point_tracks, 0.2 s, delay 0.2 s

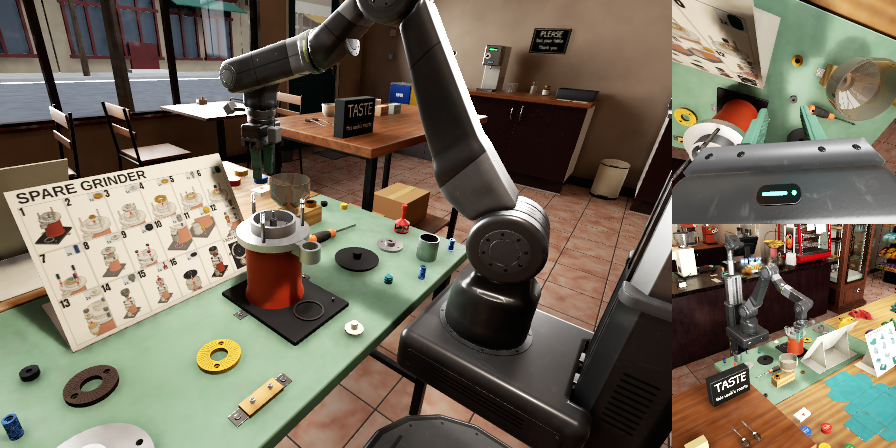R -182 -131 912, -5 90 43, 30 -40 87, 46. Base. Camera 515, 5 -90 -43
0: (260.2, 121.4, 0.860)
1: (255.6, 174.1, 0.884)
2: (268.2, 167.0, 0.941)
base: (0.000, 0.000, 0.000)

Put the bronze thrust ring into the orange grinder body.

0: (259.0, 124.9, 0.877)
1: (250.4, 175.8, 0.903)
2: (267.8, 169.9, 0.955)
